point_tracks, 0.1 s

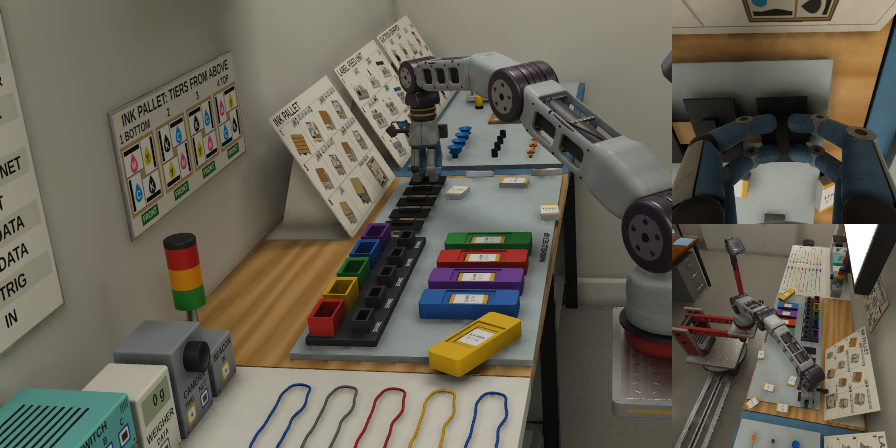R 217 -101 2286, 11 94 33, 26 -34 90, 10, tips 18 -14 130, 18 12 130, -18 12 130, -18 -13 130. Base. Camera 1506, -11 -94 -33
0: (423.6, 130.1, 2.247)
1: (426.4, 181.7, 2.273)
2: (428.6, 177.9, 2.300)
3: (0.018, -0.014, 0.130)
4: (0.018, 0.012, 0.130)
5: (-0.018, 0.012, 0.130)
6: (-0.018, -0.013, 0.130)
base: (0.000, 0.000, 0.000)

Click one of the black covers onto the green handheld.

0: (423.5, 122.2, 2.233)
1: (426.7, 173.6, 2.263)
2: (428.1, 171.1, 2.281)
3: (0.018, -0.011, 0.128)
4: (0.018, 0.006, 0.127)
5: (-0.018, 0.004, 0.126)
6: (-0.018, -0.005, 0.127)
